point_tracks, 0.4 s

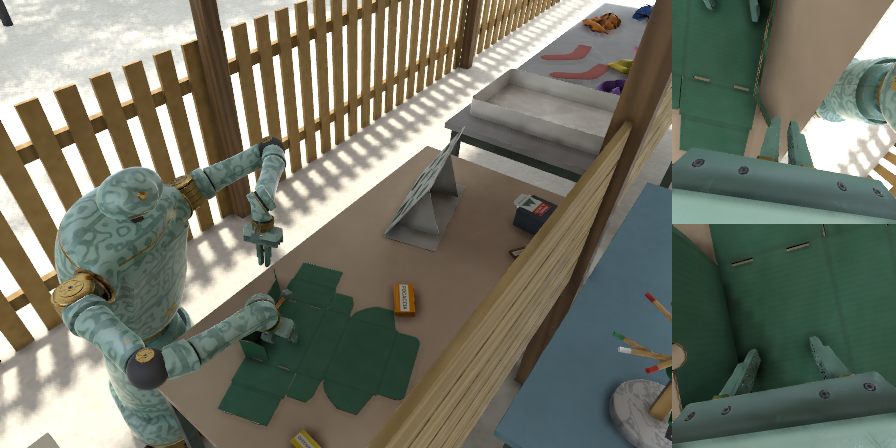R -157 321 1422, 16 47 87, 94 20 -28, 70. L -222 117 1520, -3 88 48, -94 -19 28, 12. Base. Camera 1178, -3 -76 -65
0: (269.6, 321.4, 1.318)
1: (267.1, 329.4, 1.435)
2: (295.1, 337.6, 1.410)
10: (262.0, 226.8, 1.462)
11: (258.9, 259.5, 1.524)
12: (268.1, 261.7, 1.515)
base: (0.000, 0.000, 0.000)

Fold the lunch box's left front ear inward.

0: (270.4, 324.3, 1.328)
1: (267.4, 332.1, 1.445)
2: (295.3, 340.5, 1.420)
10: (259.2, 226.7, 1.465)
11: (255.9, 259.3, 1.527)
12: (265.0, 261.5, 1.518)
